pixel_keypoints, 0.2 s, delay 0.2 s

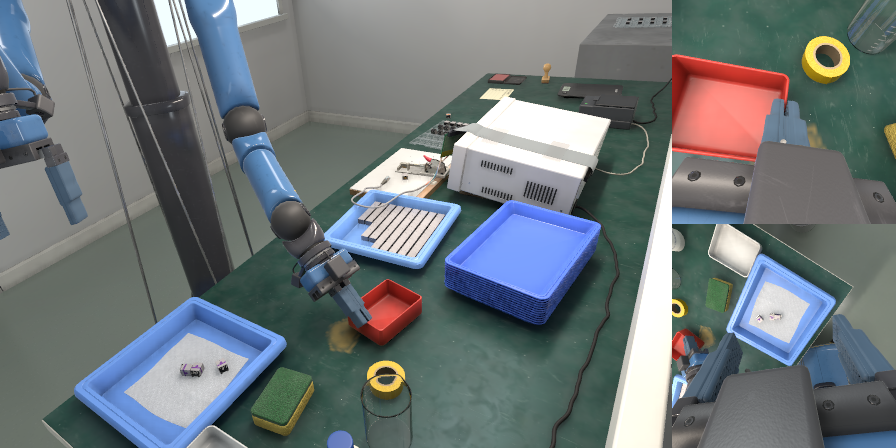R -375 -3 578, 21 92 33, -98 22 3, 94. L 46 170 836, 59 79 -17, -72 42 -55, 2. Camera 632, -11 -85 -52

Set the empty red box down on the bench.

R158354500 L486563503515653494533631512
